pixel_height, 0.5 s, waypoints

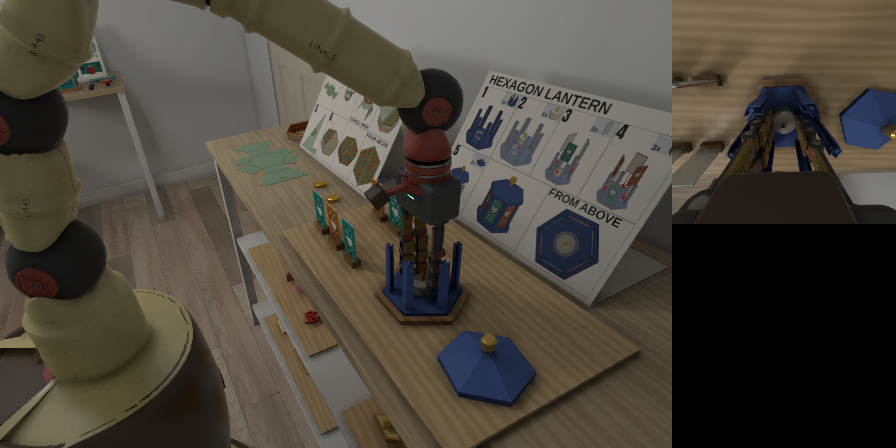R 106 445 553, 0 100 0, 44 0 -90, 34. Camera 496, -4 52 85, 100 8 0

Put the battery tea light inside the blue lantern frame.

R423275052500500500515
